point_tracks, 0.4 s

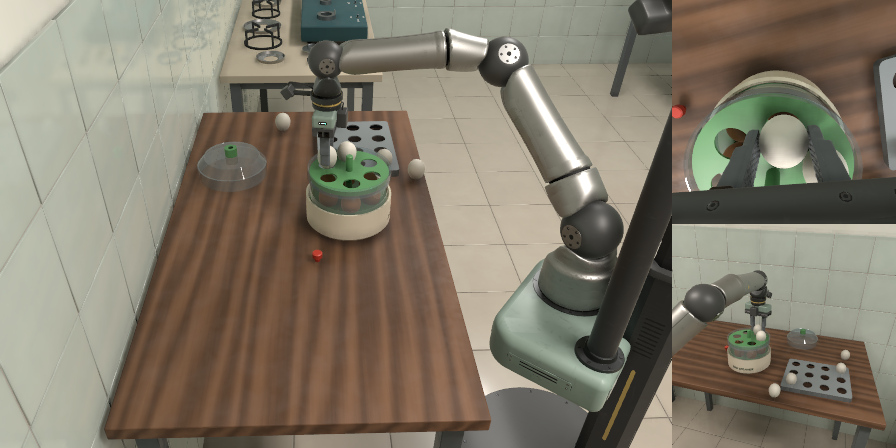R -20 -158 1403, 0 80 59, 15 -59 80, 43. Base. Camera 872, 0 -80 -60
0: (325.8, 105.0, 1.332)
1: (323.9, 160.4, 1.378)
2: (328.2, 146.6, 1.428)
base: (0.000, 0.000, 0.000)

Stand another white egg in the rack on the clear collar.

0: (325.5, 108.2, 1.336)
1: (323.0, 165.1, 1.376)
2: (328.4, 147.9, 1.438)
